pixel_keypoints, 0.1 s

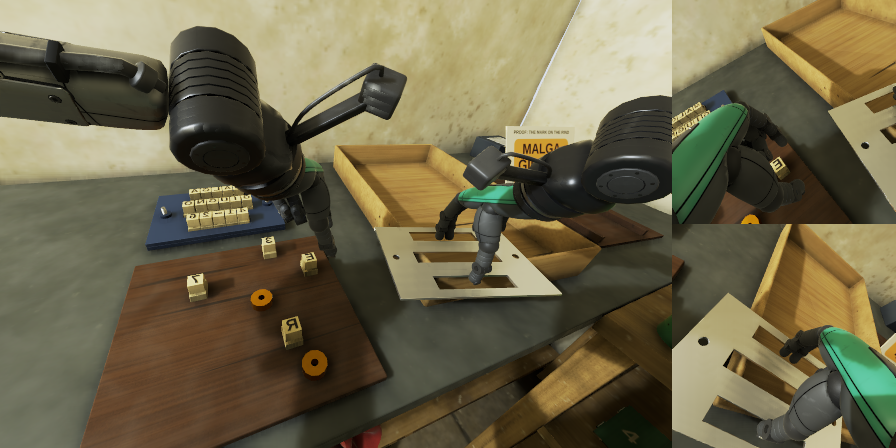R 186 42 392, -8 81 58, -10 -58 81, 78, tips 14 0 124, 24 94 126, 6 93 125, -10 43 56, -22 42 51. L -11 12 352, 28 76 59, 9 59 -80, 27, tips 15 -18 124, 15 -76 125, 7 -43 74, -10 -40 66, -21 -39 60. Base. Head -13 14. Camera 328, 9 -81 -58

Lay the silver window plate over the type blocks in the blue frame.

R661414469645566466610497481t500499500i500500500m500501500r500499501l500499502 L458390500493531494490496505t500500500m500500500r500500500l500500500 B500500500
